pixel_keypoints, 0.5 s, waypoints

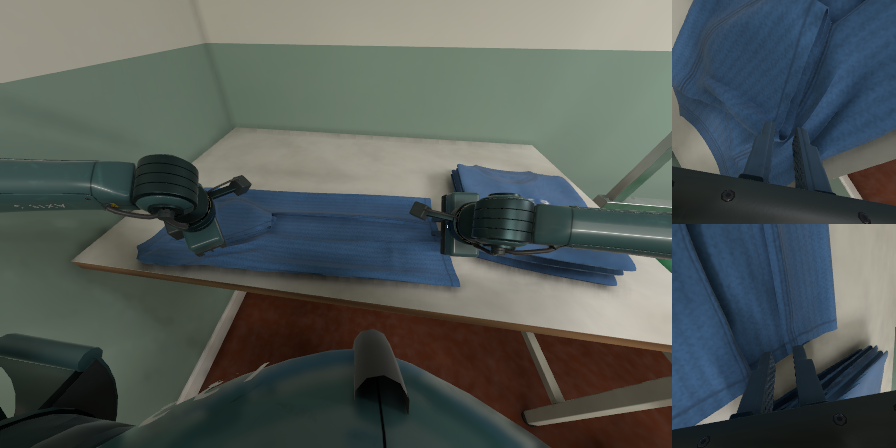R 228 6 501, 5 4 100, 4 -100 4, 20. L -252 25 466, -22 34 91, 44 87 -22, 20. Base. Head 8 44. Camera 392, 0 -72 -69

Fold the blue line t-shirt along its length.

R640430360610499354607467393 L339412406377498389369474416 B500500500 E500500
